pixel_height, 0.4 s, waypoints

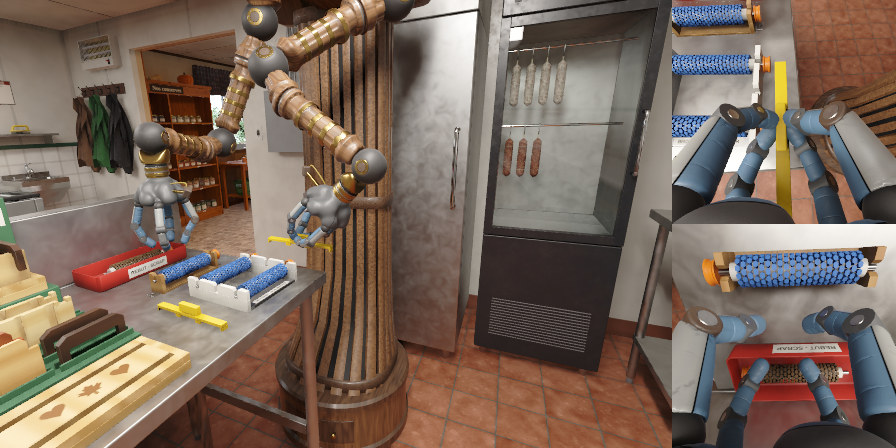R -486 293 946, 0 100 0, -95 0 -30, 63, tips 0 -42 179, 42 0 179, 0 41 179, -41 0 178. L -107 279 910, -64 68 35, -8 -52 85, 9, tips 0 12 176, 15 -6 175, 5 -16 174, -10 3 175. Base. Camera 390, -1 26 96, 100 3 0

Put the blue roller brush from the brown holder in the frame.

R185253067500499500500t500501500i500500500m500500500r500500500 L298234111500500500491t508463466i452522451m478541461r543480459 B500500500
